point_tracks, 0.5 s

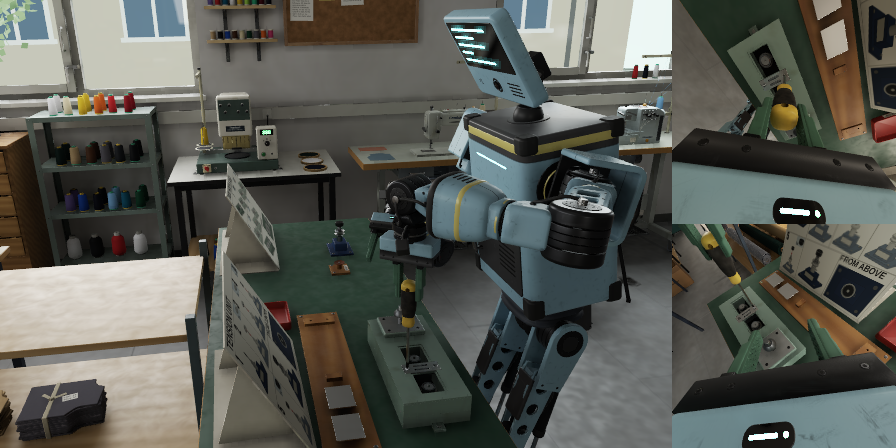R 117 83 1373, -28 78 -55, -94 -11 32, 64. L 149 139 1150, 3 94 34, -87 -14 47, 33. Base. Camera 1619, -2 -94 -34
0: (394.5, 218.6, 1.440)
1: (400.3, 259.4, 1.359)
2: (366.9, 254.9, 1.387)
10: (408.9, 236.3, 1.109)
11: (396.3, 288.9, 1.162)
12: (420.4, 294.0, 1.137)
base: (0.000, 0.000, 0.000)

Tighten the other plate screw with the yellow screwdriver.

0: (394.6, 218.5, 1.439)
1: (400.3, 259.3, 1.359)
2: (366.9, 254.8, 1.387)
10: (409.3, 236.2, 1.109)
11: (400.8, 294.0, 1.139)
12: (415.3, 288.5, 1.160)
